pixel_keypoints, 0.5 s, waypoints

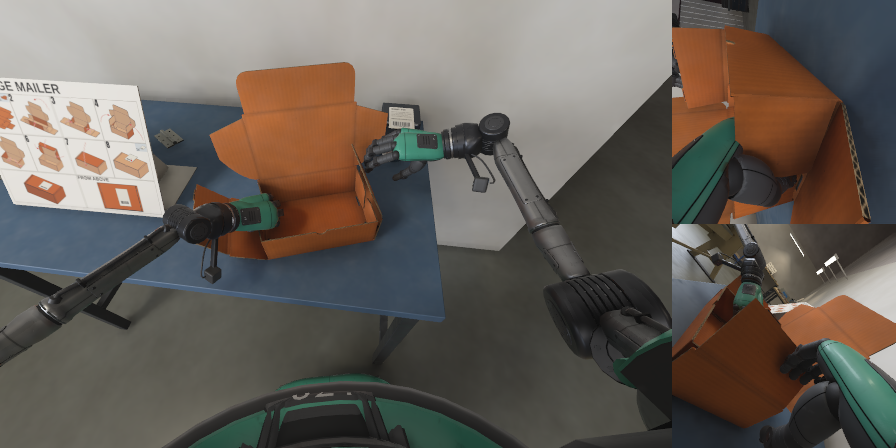R 109 -120 614, -49 29 82, -87 -21 -44, 65, tips 15 7 124, 21 86 125, 4 86 125, -12 87 121, -27 90 109. L -169 -16 662, -9 -10 99, -99 11 -8, 0, tips 16 -42 123, 22 -54 125, 5 -52 125, -13 -51 121, -27 -51 109. Base. Head -5 50. Camera 550, 1 -59 -81

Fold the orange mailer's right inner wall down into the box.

R557413556533451543508436542t500501500i500500500m500500500r500499500l500499500 L423504517427494513436493513t504467481i497519491m499508496r501503499l500500500 B500500500 E501500
